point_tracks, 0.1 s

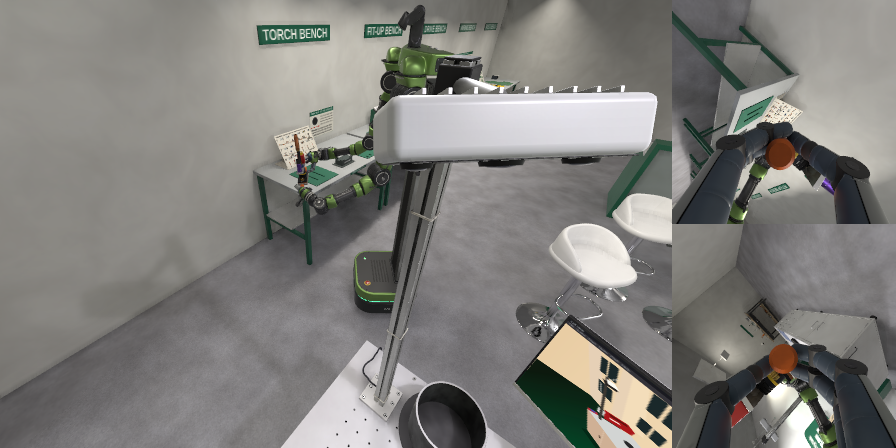R -205 -364 1866, -38 78 -49, 65 60 46, 14, tips 0 -17 145, 12 15 146, -12 14 145. L -209 -194 1636, -37 -25 89, -64 -62 -45, 4, tips 0 12 143, 12 0 143, -12 -19 144. Base. Camera 1866, 1 -81 -59
0: (311.9, 156.3, 1.925)
1: (302.5, 166.5, 1.858)
2: (306.1, 170.1, 1.874)
3: (0.000, -0.017, 0.145)
4: (0.012, 0.015, 0.146)
5: (-0.012, 0.014, 0.145)
10: (305.0, 193.0, 1.529)
11: (297.8, 188.4, 1.631)
12: (300.7, 191.1, 1.642)
13: (0.000, 0.012, 0.143)
14: (0.012, 0.000, 0.143)
15: (-0.012, -0.019, 0.144)
base: (0.000, 0.000, 0.000)

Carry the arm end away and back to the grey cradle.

0: (311.9, 156.1, 1.924)
1: (303.2, 167.1, 1.860)
2: (305.3, 169.2, 1.870)
3: (0.000, 0.010, 0.132)
4: (0.012, -0.018, 0.126)
5: (-0.012, -0.007, 0.136)
10: (305.0, 193.0, 1.528)
11: (298.0, 188.5, 1.630)
12: (300.4, 190.8, 1.639)
13: (0.000, -0.009, 0.133)
14: (0.012, 0.002, 0.142)
15: (-0.012, 0.017, 0.124)
base: (-0.039, -0.016, -0.039)
